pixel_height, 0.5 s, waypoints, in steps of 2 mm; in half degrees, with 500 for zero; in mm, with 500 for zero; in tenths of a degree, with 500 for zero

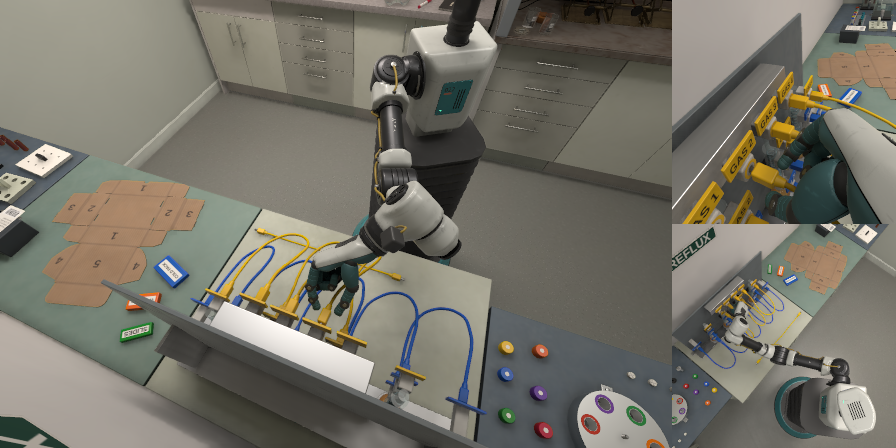R -35 518 185, -18 75 -63, -96 0 27, 13, tips 13 27 124, 15 66 125, 7 44 66, -10 42 58, -22 40 54. Base. Camera 1679, -3 82 57, 100 4 0

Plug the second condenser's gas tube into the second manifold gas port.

R329300580500488501489t502509500i501493500m499500508r500498508l501499506 B500500500
